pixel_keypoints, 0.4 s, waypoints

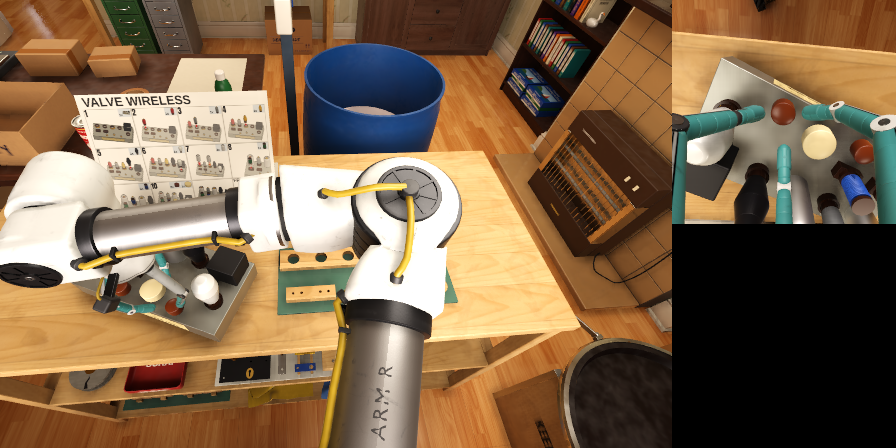R -318 137 587, -6 58 81, -94 -31 15, 43, tips 0 -29 199, 24 14 199, -24 14 199. Base. Camera 674, 4 -60 -80

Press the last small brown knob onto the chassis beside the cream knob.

R262512293321586327287567331t500500500i500500500m500500500 B500501500
